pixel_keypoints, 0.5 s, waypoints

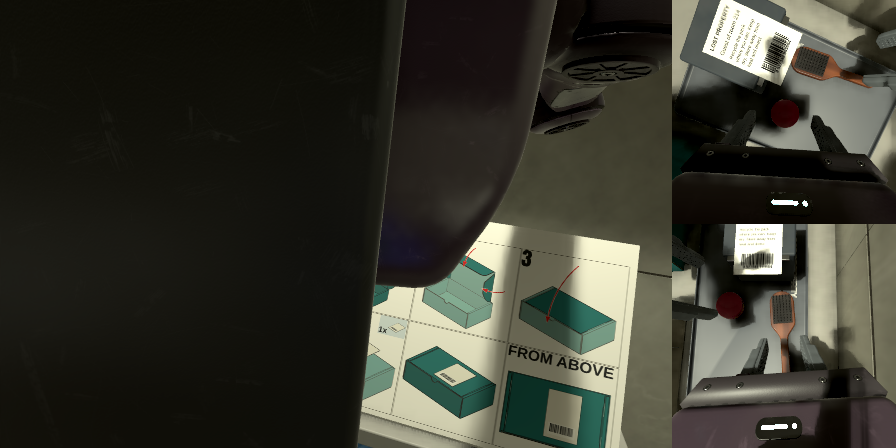R 151 61 987, -55 75 37, 22 -30 93, 45. L 27 83 895, -6 78 62, 100 6 2, 80. Base. Camera 454, 7 -94 -32

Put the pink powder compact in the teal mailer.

R591523524556589526560572524 L516539537 B500500500
